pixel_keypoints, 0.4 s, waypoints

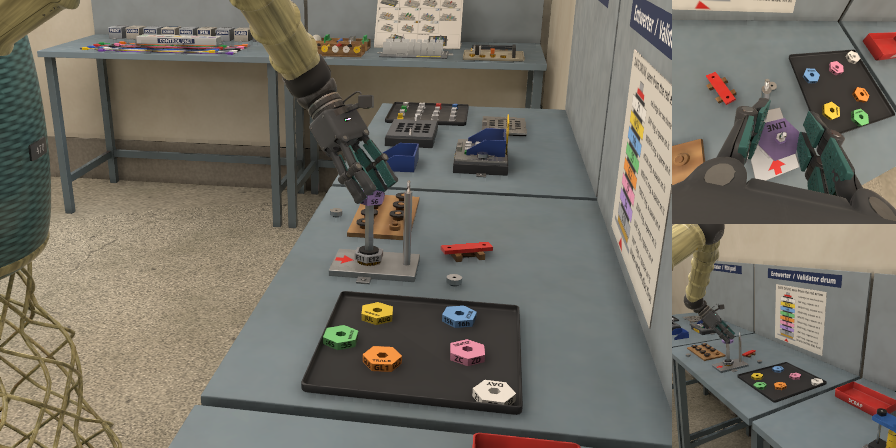R 64 -69 1377, 51 85 -15, -66 27 -70, 47. Base. Camera 591, -1 -93 -36

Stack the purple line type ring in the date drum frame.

R501407516545485514525498519 B500500500
